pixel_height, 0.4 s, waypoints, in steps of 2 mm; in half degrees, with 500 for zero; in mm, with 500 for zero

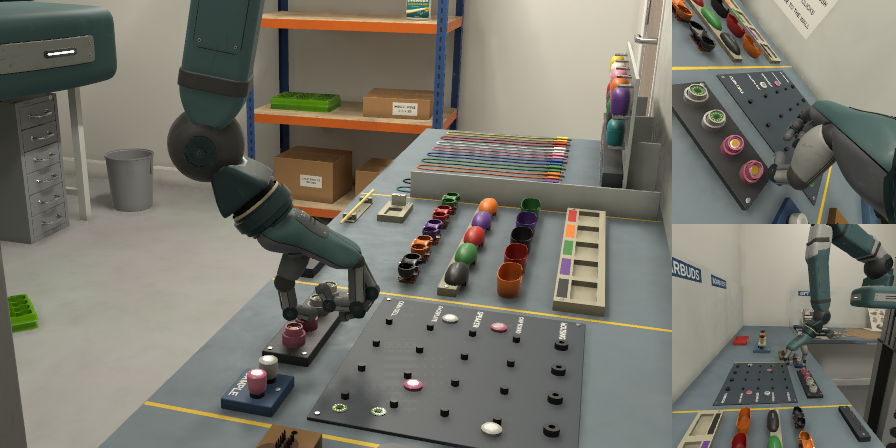R -5 384 800, 4 100 0, 100 -4 -2, 12, tips 18 28 107, 17 66 108, 7 43 74. Camera 1227, 0 32 95, 100 -1 0

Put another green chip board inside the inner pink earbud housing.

R338383416499529500499t500500501i500500500m500500500
